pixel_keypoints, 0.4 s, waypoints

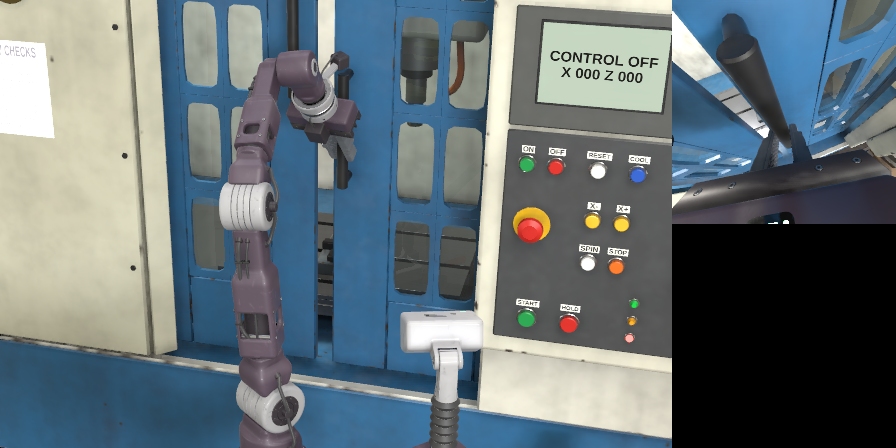R 11 -128 1971, 27 45 85, 91 18 -38, 20. Camera 2116, 1 -91 -41

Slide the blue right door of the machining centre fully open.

R536340497566396487573402487
